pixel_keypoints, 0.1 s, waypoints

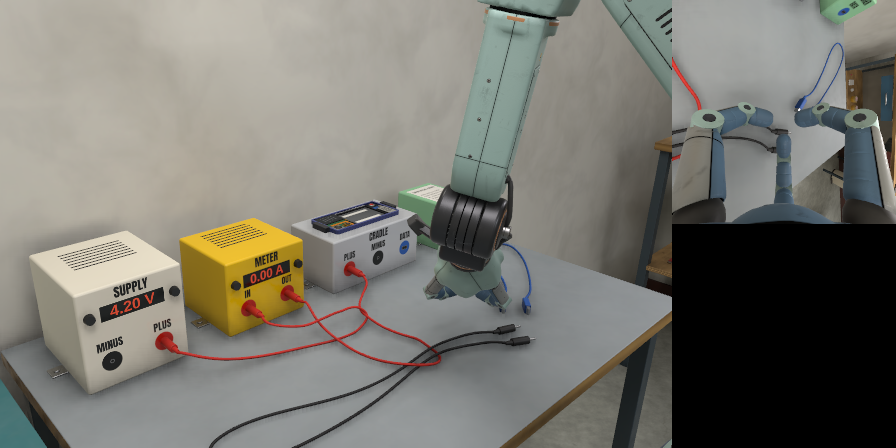R 202 94 954, 19 39 90, 93 -37 -4, 27, tips 0 -22 133, 19 11 133, -19 10 133. Base. Camera 514, 0 -93 -36

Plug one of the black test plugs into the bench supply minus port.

R652554491648624477683620460t500500500i500500500m500500500 B500500500
